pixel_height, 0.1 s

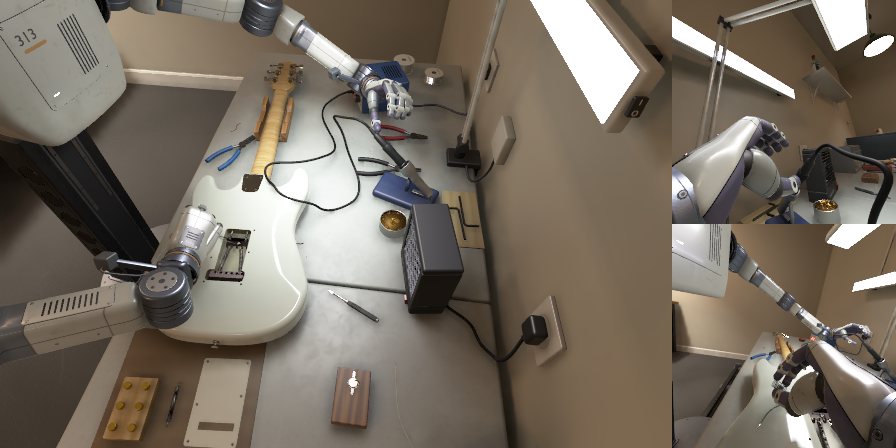R -294 606 467, -31 72 62, 37 -50 78, 8, tips 16 34 124, 24 57 126, 6 57 125, -10 43 55, -22 42 51. L 112 552 730, 2 31 -95, -45 85 27, 46, tips 15 -16 125, 21 -77 125, 4 -78 125, -12 -78 121, -28 -79 109. Base. Camera 716, 0 79 61, 100 0 0

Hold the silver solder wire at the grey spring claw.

R191223110500500500492t500512497i499494498m500495498r500500500l501500500 L384119162500500500501t500500500i501500500m501500500l500500500 B500500500
